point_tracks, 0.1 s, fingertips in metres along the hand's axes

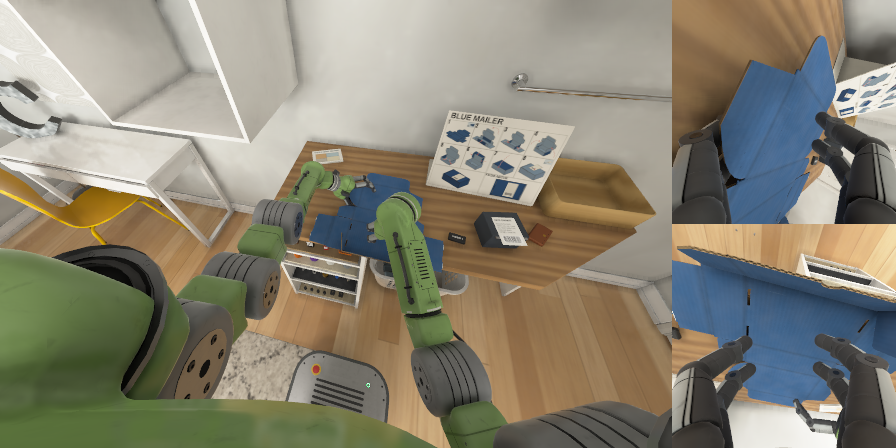R 167 35 736, 12 23 97, -99 4 11, 69, tips 18 -43 146, 18 43 147, -18 43 147, -18 -43 147. L 117 -122 918, 79 18 59, 56 -60 -57, 70, tips 18 43 147, 18 -43 147, -18 -43 147, -18 42 147. Base. Camera 723, -3 -59 -81
0: (390.2, 225.6, 0.621)
1: (399.7, 233.2, 0.731)
2: (372.1, 234.1, 0.741)
3 thumb: (0.018, -0.043, 0.146)
4 index: (0.018, 0.043, 0.147)
5 middle: (-0.018, 0.043, 0.147)
6 ring: (-0.018, -0.043, 0.147)
10: (341.1, 185.1, 0.847)
11: (370.8, 185.7, 0.893)
12: (356.9, 200.5, 0.943)
13 thumb: (0.018, 0.043, 0.147)
14 index: (0.018, -0.043, 0.147)
15 middle: (-0.018, -0.043, 0.147)
16 ring: (-0.018, 0.042, 0.147)
base: (0.000, 0.000, 0.000)

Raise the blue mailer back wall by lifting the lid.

0: (389.1, 225.0, 0.639)
1: (398.7, 234.6, 0.748)
2: (371.8, 230.5, 0.762)
10: (341.1, 185.1, 0.847)
11: (370.8, 185.7, 0.892)
12: (356.8, 200.5, 0.943)
13 thumb: (0.018, 0.042, 0.146)
14 index: (0.018, -0.042, 0.147)
